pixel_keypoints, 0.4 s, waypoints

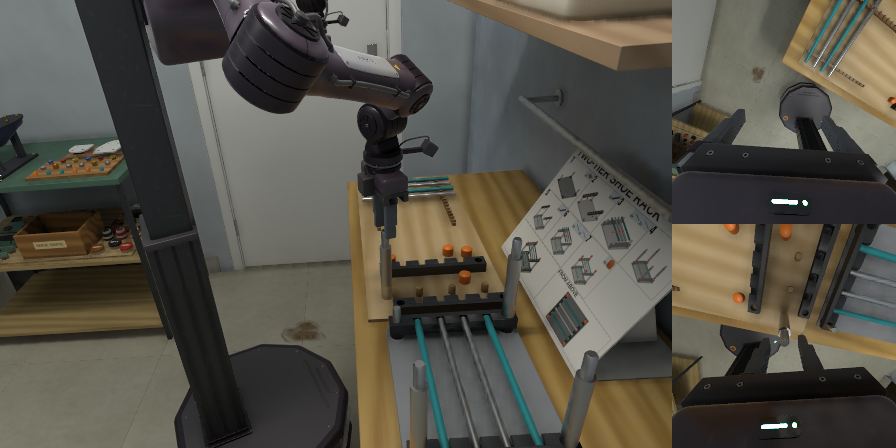R 93 4 898, 7 87 49, 31 45 -84, 39. L -46 -399 1312, 8 87 49, 39 43 -81, 110. Base. Camera 634, -8 -87 -49

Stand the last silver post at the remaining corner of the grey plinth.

R547457532543527530555550531 L478216500 B500500500
